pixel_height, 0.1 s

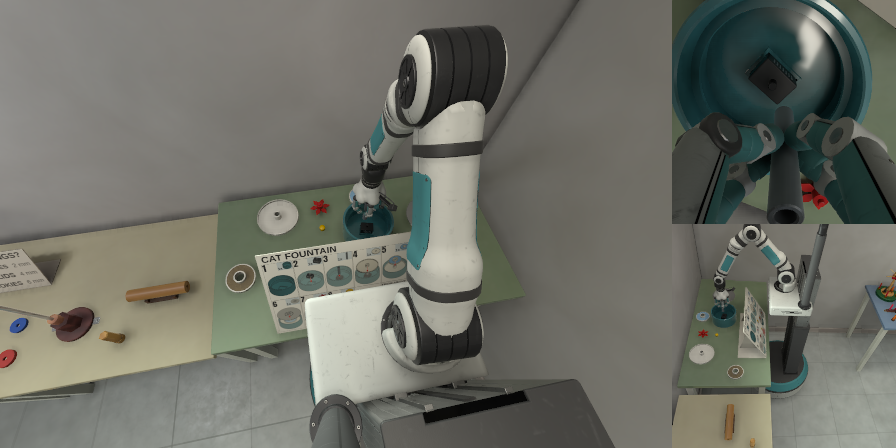R 107 790 518, 0 100 -1, -97 0 24, 11, tips 0 -14 146, 14 -4 147, 9 11 147, -7 11 146, -12 -4 147. Base. Head -10 60. Camera 957, 0 87 50, 100 0 0

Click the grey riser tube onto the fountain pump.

R368211139500500499489t500513492i477505486m486482486r511486488l521506486 B500500500
